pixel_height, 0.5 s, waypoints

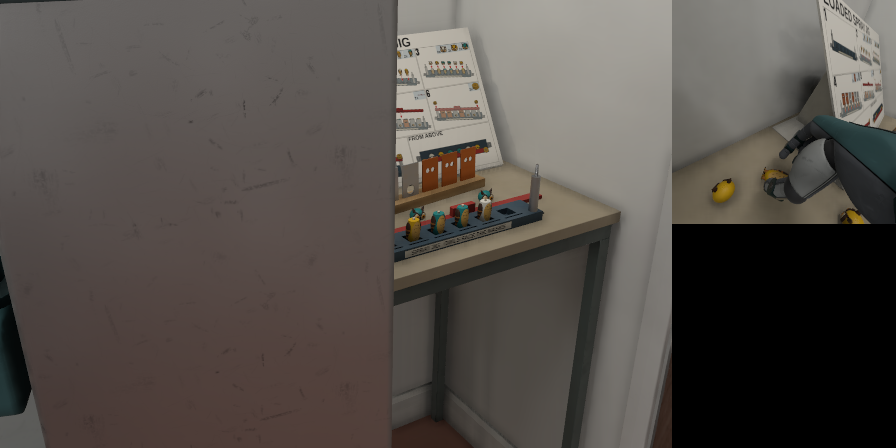R -141 506 1315, -43 85 31, 59 0 81, 20, tips 15 22 124, 16 71 125, 6 43 74. Base. Camera 551, -1 42 91, 100 2 0

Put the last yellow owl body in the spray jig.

R268189017501500500501t500500500i500500500m500500500 B500500500
